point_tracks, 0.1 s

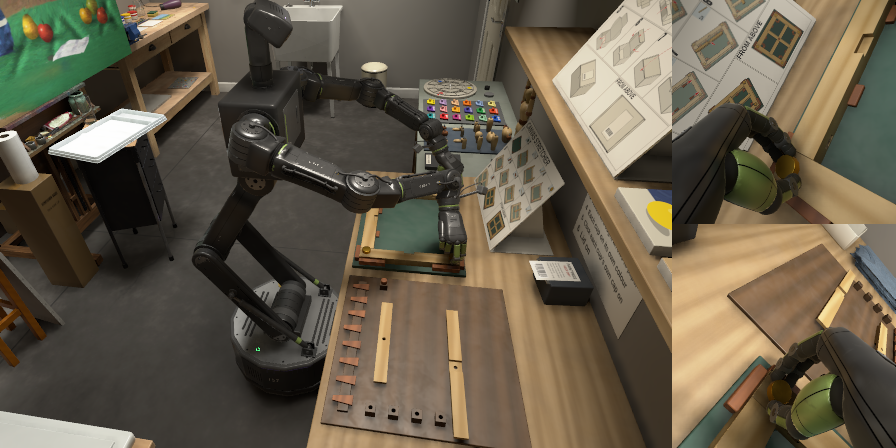R 351 93 1293, 3 79 61, 7 60 -79, 18, tips 14 31 124, 24 63 126, 6 65 125, -10 42 56, -22 41 51. L 401 -126 1572, 3 79 61, -71 -41 56, 18, tips 15 -33 123, 23 -65 125, 6 -67 125, -10 -43 56, -22 -42 51. Base. Camera 926, -3 -79 -61
0: (458.4, 222.1, 1.220)
1: (451.0, 250.0, 1.308)
2: (454.6, 258.5, 1.278)
3: (0.014, 0.031, 0.124)
4: (0.024, 0.063, 0.126)
5: (0.006, 0.065, 0.125)
6: (-0.010, 0.042, 0.056)
7: (-0.022, 0.041, 0.051)
10: (450.4, 159.1, 1.499)
11: (441.3, 186.3, 1.583)
12: (450.4, 190.2, 1.562)
13: (0.015, -0.033, 0.123)
14: (0.023, -0.065, 0.125)
15: (0.006, -0.067, 0.125)
16: (-0.010, -0.043, 0.056)
17: (-0.022, -0.042, 0.051)
base: (0.000, 0.000, 0.000)

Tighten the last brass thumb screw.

0: (458.4, 222.1, 1.221)
1: (451.6, 251.6, 1.303)
2: (454.0, 256.8, 1.284)
3: (0.017, 0.048, 0.118)
4: (0.022, 0.051, 0.122)
5: (0.005, 0.055, 0.121)
10: (450.4, 159.1, 1.498)
11: (443.0, 187.1, 1.578)
12: (448.7, 189.5, 1.565)
13: (0.017, -0.050, 0.118)
14: (0.022, -0.056, 0.122)
15: (0.006, -0.059, 0.122)
